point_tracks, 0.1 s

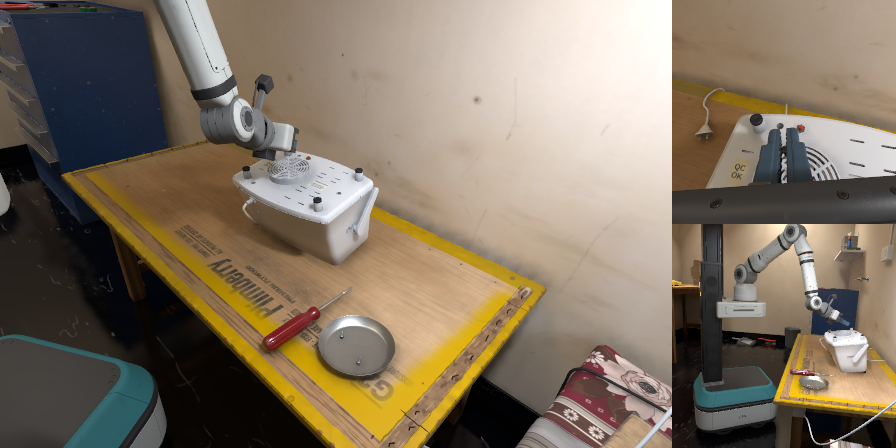R -102 -172 856, 33 -2 94, 93 18 -32, 5. Base. Camera 528, 4 -85 -52
0: (259.4, 132.5, 0.743)
1: (282.8, 142.7, 0.860)
2: (292.9, 144.0, 0.852)
base: (0.000, 0.000, 0.000)

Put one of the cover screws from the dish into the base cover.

0: (257.7, 131.5, 0.752)
1: (282.7, 141.5, 0.868)
2: (290.8, 142.8, 0.861)
